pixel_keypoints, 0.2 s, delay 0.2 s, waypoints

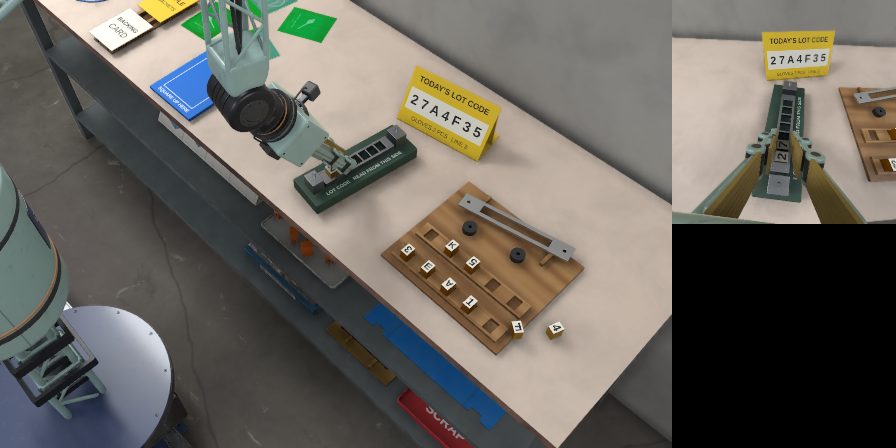R 7 -131 1415, 47 21 86, 57 67 -48, 26. Base. Camera 1986, -3 -57 -82

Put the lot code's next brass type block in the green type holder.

R473372499495387501510412498 B500500500
